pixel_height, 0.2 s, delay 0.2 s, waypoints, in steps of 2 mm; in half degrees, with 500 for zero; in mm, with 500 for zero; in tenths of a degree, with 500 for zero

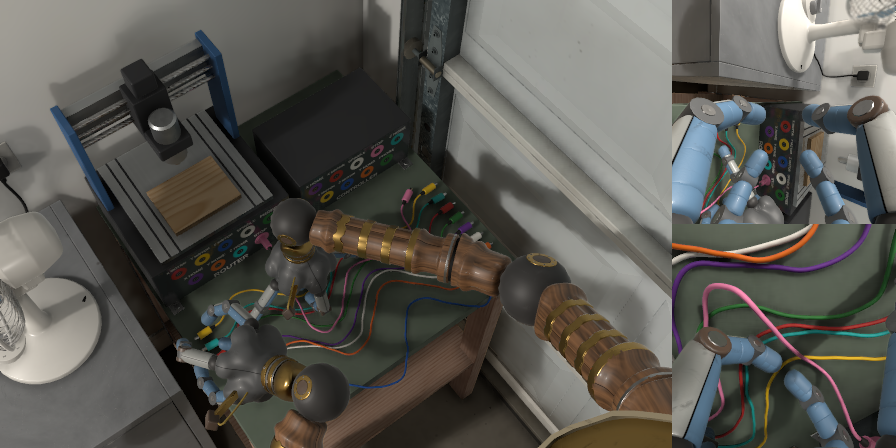R -106 1477 695, 0 100 0, -58 0 82, 12, tips 0 -17 162, 141 0 162, 0 14 161, -143 0 160. L -253 1258 499, -70 53 47, -69 -66 -28, 62, tips 0 41 179, 41 0 179, 0 -41 179, -41 0 179. Base. Camera 2301, -3 87 50, 100 3 0

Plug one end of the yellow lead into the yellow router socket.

R305293410500500500494t500504501i505500496m500498503r497500497 L205344522500500500501t500499500i499500500m500501500r501500500 B500500500
